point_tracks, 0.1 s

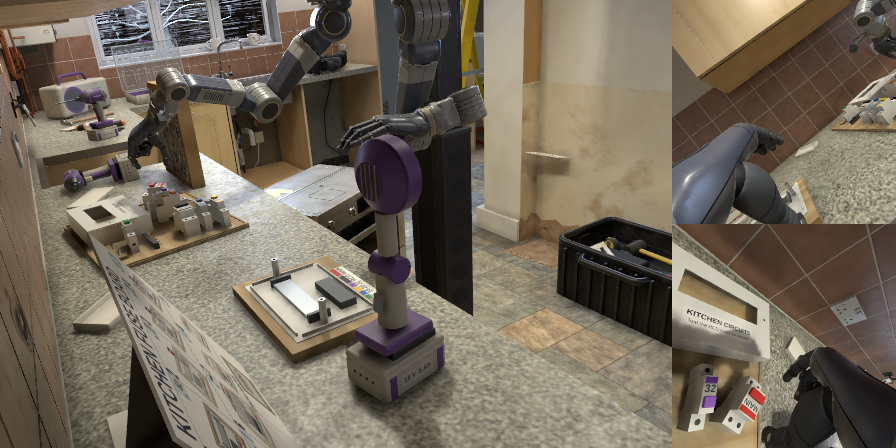R -503 -166 1509, 9 76 64, -99 13 -2, 40, tips 15 9 124, 15 85 125, 6 43 74, -10 40 66, -21 39 60. L 61 -128 1135, -54 82 16, 81 46 38, 96, tips 15 12 123, 21 -106 124, 4 -106 125, -13 -107 122, -28 -104 102. Base. Camera 1402, -10 -92 -37
0: (136.7, 123.6, 1.432)
1: (161.6, 160.8, 1.509)
2: (139.6, 163.6, 1.508)
3: (0.015, 0.009, 0.124)
4: (0.015, 0.085, 0.125)
5: (0.006, 0.043, 0.074)
6: (-0.010, 0.040, 0.066)
7: (-0.021, 0.039, 0.060)
10: (397.7, 110.5, 1.116)
11: (386.7, 174.4, 1.157)
12: (342.3, 146.2, 1.113)
13: (0.015, 0.012, 0.123)
14: (0.021, -0.106, 0.124)
15: (0.004, -0.106, 0.125)
16: (-0.013, -0.107, 0.122)
17: (-0.028, -0.104, 0.102)
base: (0.000, 0.000, 0.000)

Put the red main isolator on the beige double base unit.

0: (137.1, 123.3, 1.432)
1: (161.7, 160.6, 1.510)
2: (139.6, 163.3, 1.508)
4: (0.016, 0.085, 0.125)
5: (0.006, 0.043, 0.075)
10: (397.8, 110.4, 1.116)
11: (386.8, 174.3, 1.157)
12: (342.4, 146.1, 1.114)
